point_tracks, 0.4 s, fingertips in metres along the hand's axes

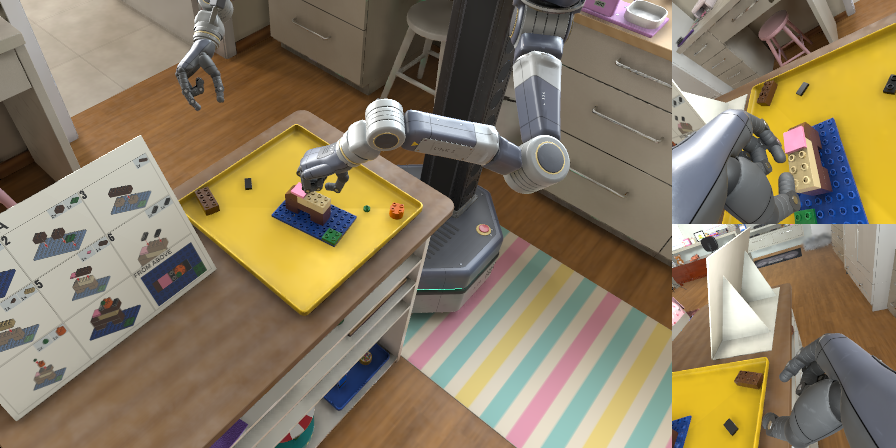R -284 -274 1223, 40 91 5, -85 39 -35, 24, tips 15 20 125, 15 74 126, 7 44 74, -10 41 66, -22 39 59. L -30 -69 1123, -4 66 75, 96 23 -15, 3, tips 18 -33 107, 19 -61 107, 7 -42 72, -10 -42 63, -21 -40 58. Base. Camera 916, 3 -64 -77
0: (184.4, 49.3, 1.217)
1: (216.0, 96.6, 1.231)
2: (197.6, 102.7, 1.216)
3 thumb: (0.015, 0.020, 0.125)
4 index: (0.015, 0.074, 0.126)
5 middle: (0.007, 0.044, 0.074)
6 ring: (-0.010, 0.041, 0.066)
7 little: (-0.022, 0.039, 0.059)
10: (321.8, 143.8, 1.033)
11: (325.8, 190.3, 1.121)
12: (315.0, 187.7, 1.125)
13 thumb: (0.018, -0.033, 0.107)
14 index: (0.019, -0.061, 0.107)
15 middle: (0.007, -0.042, 0.072)
16 ring: (-0.010, -0.042, 0.063)
17 little: (-0.021, -0.040, 0.058)
base: (0.000, 0.000, 0.000)

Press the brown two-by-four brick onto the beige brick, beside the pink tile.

0: (182.0, 88.7, 1.183)
1: (213.0, 138.2, 1.208)
2: (194.4, 144.8, 1.193)
5 middle: (0.006, 0.044, 0.073)
7 little: (-0.021, 0.039, 0.059)
10: (342.8, 152.4, 1.000)
11: (346.5, 191.4, 1.101)
12: (334.6, 191.1, 1.101)
13 thumb: (0.017, -0.033, 0.106)
15 middle: (0.007, -0.043, 0.074)
16 ring: (-0.010, -0.040, 0.066)
17 little: (-0.021, -0.040, 0.059)
